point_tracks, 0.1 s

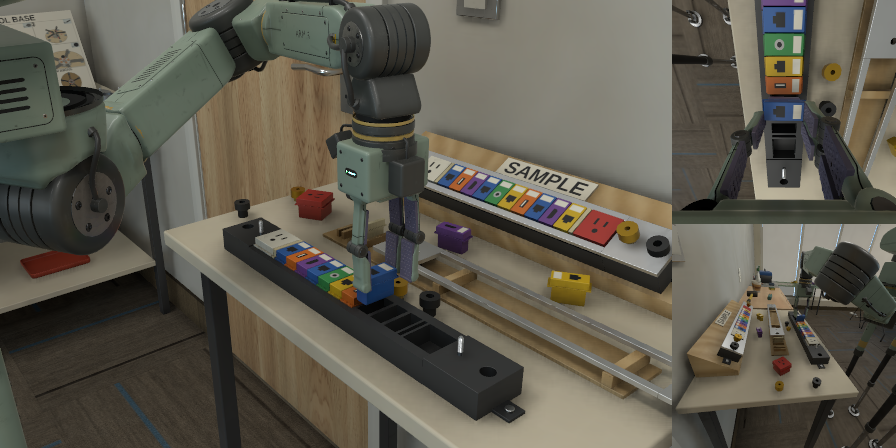R 51 48 772, 2 92 40, 80 -26 55, 44. Base. Camera 438, -2 -92 -40
0: (382.1, 163.5, 0.724)
1: (358.9, 275.1, 0.754)
2: (402.7, 258.3, 0.789)
base: (0.000, 0.000, 0.000)

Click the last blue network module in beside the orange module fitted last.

0: (383.0, 170.9, 0.727)
1: (363.4, 280.3, 0.760)
2: (400.2, 266.0, 0.789)
